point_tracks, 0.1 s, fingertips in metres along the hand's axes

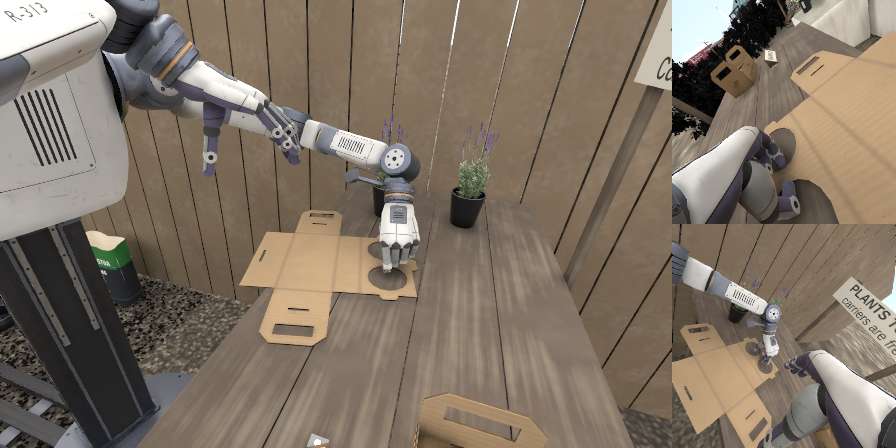R -124 -92 482, 8 85 52, 94 -24 26, 96, tips 15 -12 123, 21 106 124, 4 106 125, -13 107 122, -28 104 102. L 108 93 711, -2 88 48, 10 -48 87, 11, tips 18 -24 107, 18 -56 109, 6 -45 63, -10 -43 56, -22 -42 51. Base. Camera 1241, 2 -87 -48
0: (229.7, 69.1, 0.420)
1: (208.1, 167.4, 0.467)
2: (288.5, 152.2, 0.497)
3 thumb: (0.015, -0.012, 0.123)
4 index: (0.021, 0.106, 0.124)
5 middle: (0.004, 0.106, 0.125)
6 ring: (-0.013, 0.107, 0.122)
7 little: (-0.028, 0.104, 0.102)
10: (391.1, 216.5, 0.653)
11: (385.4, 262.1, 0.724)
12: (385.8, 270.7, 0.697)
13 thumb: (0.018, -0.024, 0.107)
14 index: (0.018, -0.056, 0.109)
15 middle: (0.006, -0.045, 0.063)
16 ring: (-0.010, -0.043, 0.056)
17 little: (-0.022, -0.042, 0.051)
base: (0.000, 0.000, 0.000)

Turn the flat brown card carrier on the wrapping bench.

0: (229.7, 69.1, 0.420)
1: (208.1, 167.5, 0.467)
2: (288.5, 152.2, 0.497)
10: (386.6, 218.0, 0.647)
11: (381.8, 265.0, 0.715)
12: (380.6, 270.5, 0.698)
13 thumb: (0.017, -0.026, 0.106)
14 index: (0.020, -0.050, 0.105)
17 little: (-0.021, -0.041, 0.051)
